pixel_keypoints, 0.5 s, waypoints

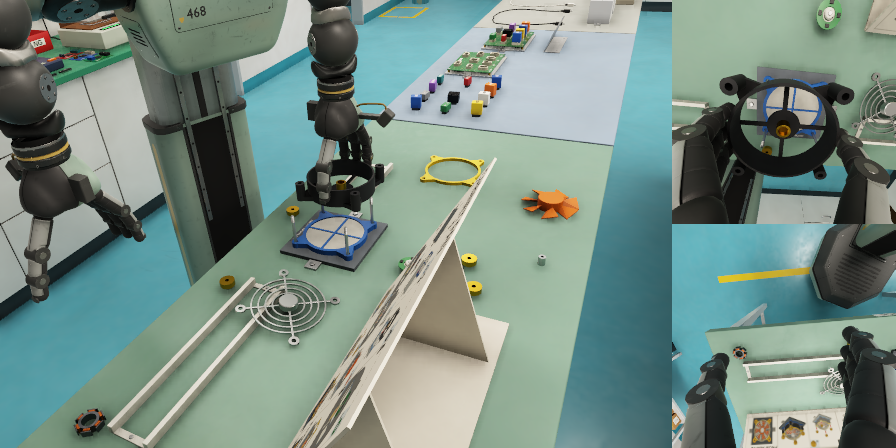R -338 44 732, 7 83 55, 46 -52 72, 126, tips 0 -75 145, 23 73 146, 0 74 147, -23 73 147. L 9 -84 950, 6 84 54, -44 51 -74, 115, tips 0 66 146, 23 -62 148, 0 -66 146, -23 -63 148. Base. Camera 573, -8 -84 -54

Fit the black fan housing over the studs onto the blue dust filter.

R220431500t500500500m500500500r500500500 L481340502471461508501416497t500483503i500506501m500514502r500507502 B500500500
